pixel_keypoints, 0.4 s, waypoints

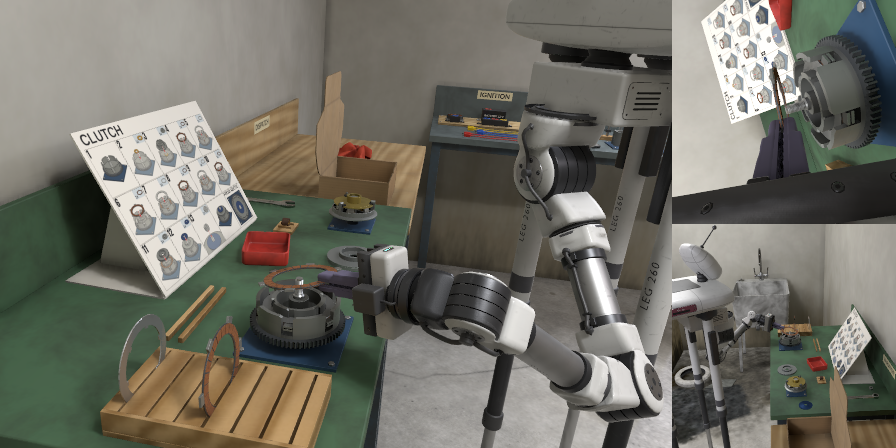R -10 80 776, -76 -6 64, 10 97 21, 2. Base. Camera 424, 6 -94 -35

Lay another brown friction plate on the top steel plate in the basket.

R558634515488604515490622513 B500500500
